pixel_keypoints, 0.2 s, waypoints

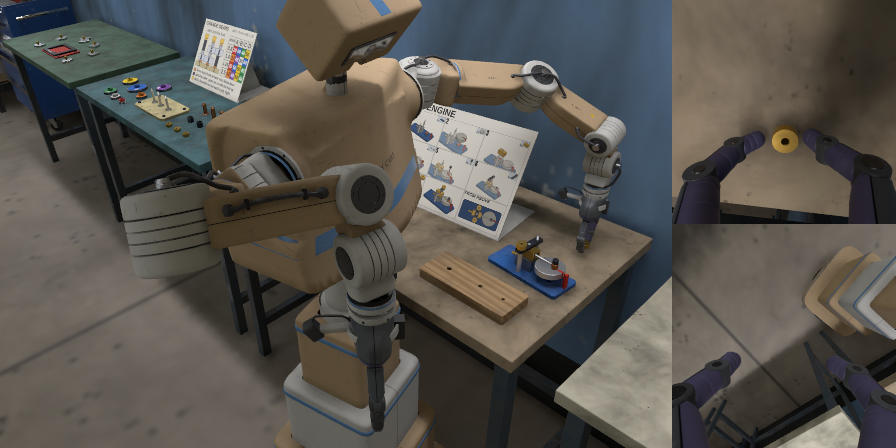R 54 229 803, 6 83 55, -1 -55 83, 80, tips 0 -49 146, 0 48 147. L 644 49 1516, 7 83 55, 61 -47 64, 35, tips 0 26 146, 0 -26 146. Base. Camera 1794, -7 -83 -55

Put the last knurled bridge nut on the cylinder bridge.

R535652500540795498536704502t500500500i500500500 L754468500749521498743533502t500495500i500505500 B500500500
